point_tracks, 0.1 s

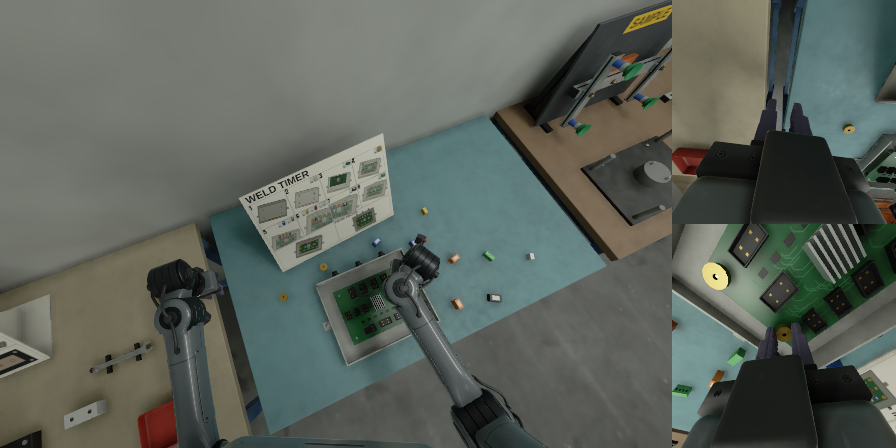R 195 165 817, 0 36 93, -98 -18 7, 22. L -344 191 760, 0 36 93, 94 -32 12, 22. Base. Camera 1714, 0 -36 -93
0: (409.5, 269.4, 0.705)
1: (406.3, 278.7, 0.815)
2: (392.4, 276.1, 0.818)
10: (191.8, 284.6, 0.648)
11: (220.4, 288.3, 0.762)
12: (205.5, 293.6, 0.757)
base: (0.000, 0.000, 0.000)

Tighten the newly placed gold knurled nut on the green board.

0: (409.1, 269.4, 0.704)
1: (408.3, 280.1, 0.813)
2: (389.7, 274.8, 0.819)
10: (191.7, 284.6, 0.648)
11: (220.3, 288.3, 0.762)
12: (205.4, 293.6, 0.757)
